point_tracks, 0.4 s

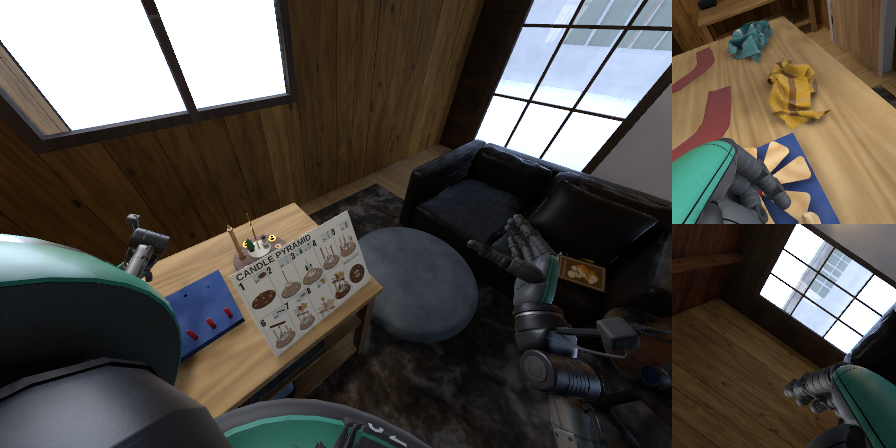R 304 17 423, -46 -71 53, 89 -38 26, 96, tips 15 -12 123, 21 106 124, 4 106 125, -13 107 122, -28 104 102. L -582 174 661, -22 50 84, 78 -43 46, 17, tips 15 -24 124, 15 -70 126, 6 -43 74, -10 -40 66, -21 -39 60. Base. Head 22 43. Camera 766, 0 -73 -68
0: (559.2, 286.9, 0.359)
1: (473.8, 244.5, 0.408)
2: (516.9, 220.4, 0.438)
3: (0.015, -0.012, 0.123)
4: (0.021, 0.106, 0.124)
5: (0.004, 0.106, 0.125)
6: (-0.013, 0.107, 0.122)
7: (-0.028, 0.104, 0.102)
10: (112.7, 268.7, 0.560)
11: (145.2, 278.6, 0.669)
12: (130.3, 285.5, 0.652)
13: (0.015, -0.024, 0.124)
14: (0.015, -0.070, 0.126)
15: (0.006, -0.043, 0.074)
16: (-0.010, -0.040, 0.066)
17: (-0.021, -0.039, 0.060)
base: (0.000, 0.000, 0.000)
head: (0.384, 0.749)

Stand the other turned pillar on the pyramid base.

0: (559.0, 286.8, 0.359)
1: (473.7, 244.5, 0.408)
2: (516.7, 220.4, 0.438)
10: (117.7, 271.0, 0.575)
11: (148.2, 280.3, 0.684)
12: (133.7, 287.1, 0.667)
14: (0.014, -0.069, 0.126)
15: (0.006, -0.043, 0.073)
base: (0.000, 0.000, -0.001)
